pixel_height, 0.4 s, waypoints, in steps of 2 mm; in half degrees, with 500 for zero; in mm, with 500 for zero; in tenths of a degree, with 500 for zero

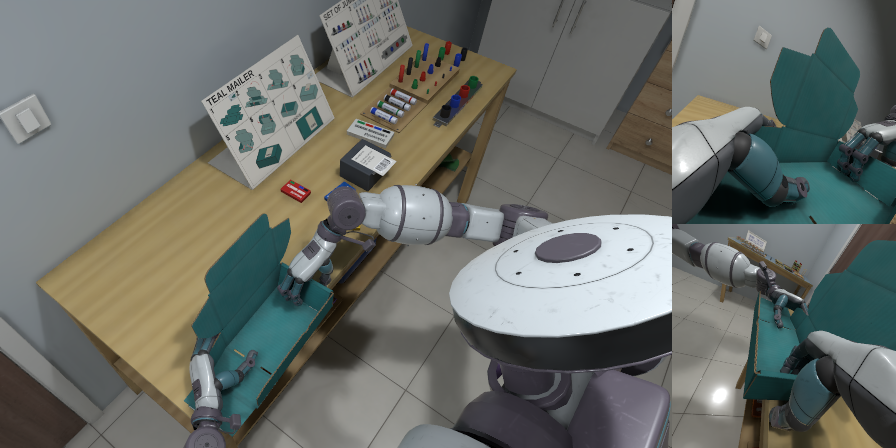R -43 1113 655, -1 100 -9, -83 -6 -55, 57, tips 21 20 153, 30 96 155, 6 100 155. L -214 1123 505, 46 43 77, 70 36 -62, 65, tips 39 -20 152, 30 -105 154, 6 -105 154. Base. Camera 1920, 2 79 62, 100 -2 0

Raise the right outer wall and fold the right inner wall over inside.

R307289403505474499463t502527495i500483497m500488497 L237347392500501502510t482510501i500502501m500501500 B500500500
